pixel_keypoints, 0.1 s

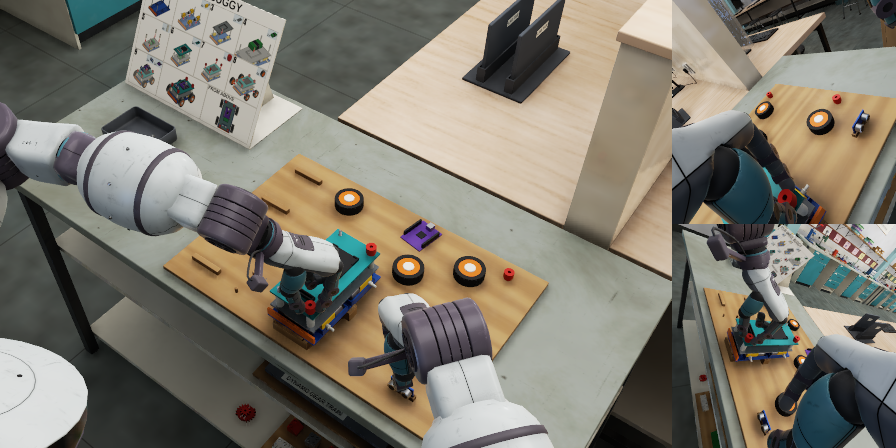R 88 201 1071, 0 69 72, -11 -72 69, 13, tips 21 34 153, 23 81 155, 8 54 93. L -40 132 1275, -2 70 71, -92 27 -30, 5, tips 17 -38 154, 28 -70 156, 9 -56 87. Base. Camera 1905, 0 -69 -72

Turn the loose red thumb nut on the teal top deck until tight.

R566633500562722502559697499t500500500i500500500m500500500 L475544501470617501481613500t498484498i503514496m500500500 B500500500
